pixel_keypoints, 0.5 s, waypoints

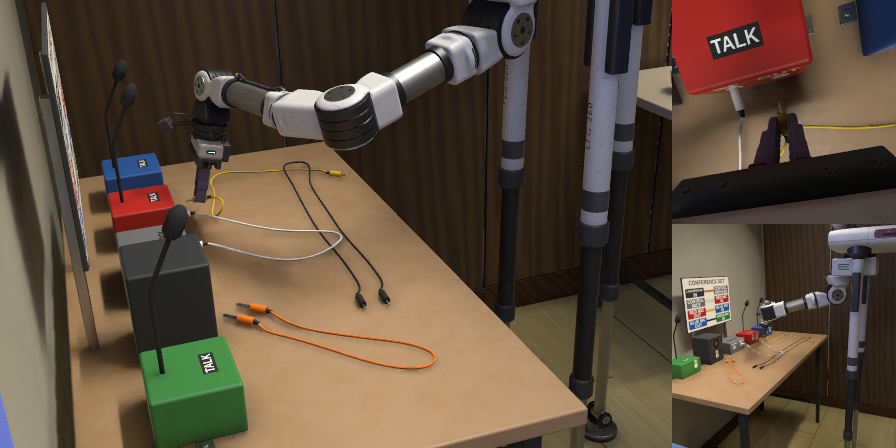R -274 -59 1753, -18 93 33, -28 -37 89, 11. Base. Camera 703, -5 -91 -41

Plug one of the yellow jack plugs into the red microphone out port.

R366375499359463502358458496 B500500500
